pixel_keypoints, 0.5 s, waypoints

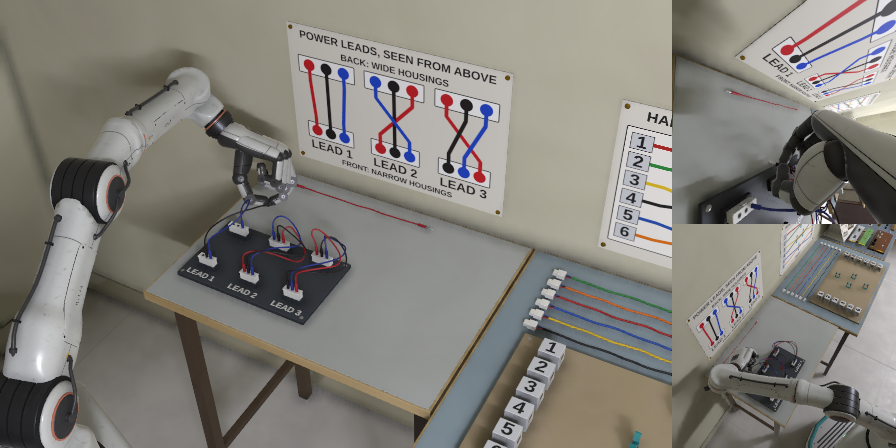R -139 -36 1887, 11 97 22, 99 -14 10, 0, tips 25 55 155, 28 75 157, 9 62 92, -14 59 82, -31 59 74. Base. Camera 2030, -6 -77 -64

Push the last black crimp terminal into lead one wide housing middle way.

R396333469407421456417417457t501510495i501491495m500502498r500501498l500500499 B500500500
